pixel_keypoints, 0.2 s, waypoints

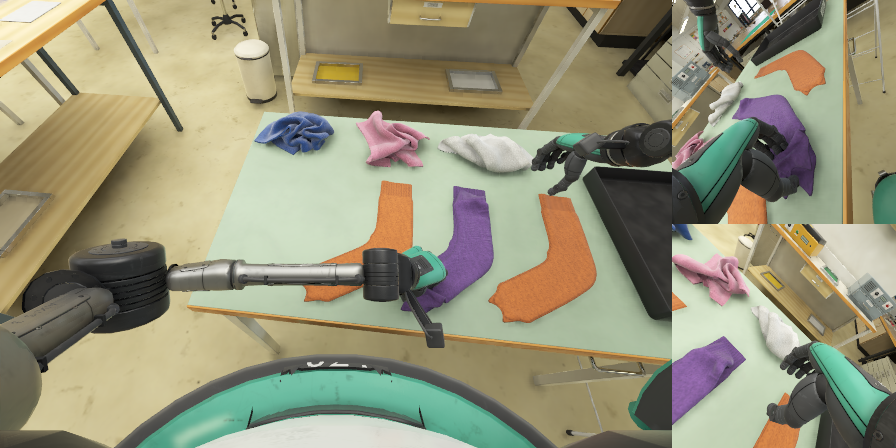R 453 -100 603, 0 55 84, -5 -84 54, 54, tips 15 12 124, 21 81 126, 4 81 125, -13 82 122, -28 84 109. L 169 133 573, 5 52 85, -86 46 -23, 39, tips 15 -18 124, 21 -72 125, 4 -72 125, -13 -70 122, -28 -75 109. Base. Head 0 54. Camera 1371, 0 -54 -84

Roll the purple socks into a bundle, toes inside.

R749361501t500499500i500501500m499500500r500500500l500500500 L596561505571604505591585503t500496500i500505500m500504500r500506500l500504500 B500500500
